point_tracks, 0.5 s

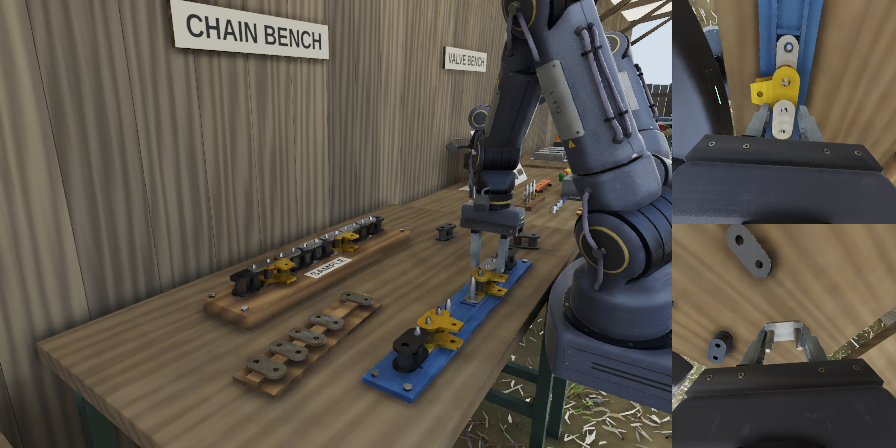R 413 -82 1270, 2 96 28, -15 -28 95, 48. L 310 81 886, 1 96 28, -78 -16 60, 40. Base. Camera 397, -2 -96 -28
0: (479.3, 153.9, 1.236)
1: (481.7, 197.6, 1.237)
2: (471.0, 192.6, 1.302)
10: (491.9, 205.3, 0.853)
11: (472.5, 259.3, 0.904)
12: (501.9, 265.7, 0.868)
base: (0.000, 0.000, 0.000)

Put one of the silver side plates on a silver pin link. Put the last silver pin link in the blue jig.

0: (476.6, 160.4, 1.109)
1: (483.9, 207.9, 1.118)
2: (464.6, 204.4, 1.162)
10: (473.8, 194.6, 0.823)
11: (456.2, 250.6, 0.876)
12: (482.6, 257.7, 0.836)
